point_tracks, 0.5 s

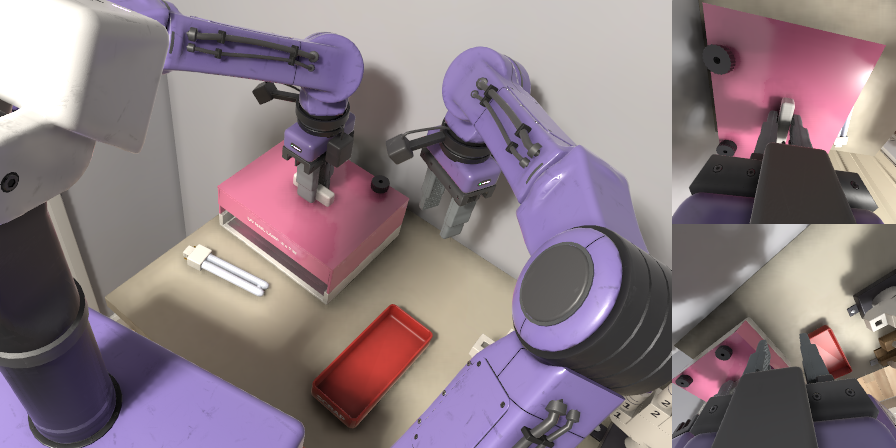R 142 -13 826, -11 65 76, 44 71 -55, 44. L -32 -55 895, -11 65 76, -63 55 -55, 21. Base. Camera 749, 11 -65 -75
0: (463.6, 147.4, 0.736)
1: (427.8, 196.8, 0.844)
2: (452.9, 230.1, 0.809)
10: (320.0, 122.1, 0.805)
11: (303.8, 192.5, 0.884)
12: (321.8, 178.2, 0.907)
base: (0.000, 0.000, 0.000)

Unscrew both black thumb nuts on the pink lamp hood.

0: (463.1, 147.3, 0.735)
1: (427.5, 196.8, 0.844)
2: (452.7, 230.1, 0.809)
10: (320.6, 106.8, 0.786)
11: (298.1, 184.1, 0.859)
12: (327.9, 162.1, 0.894)
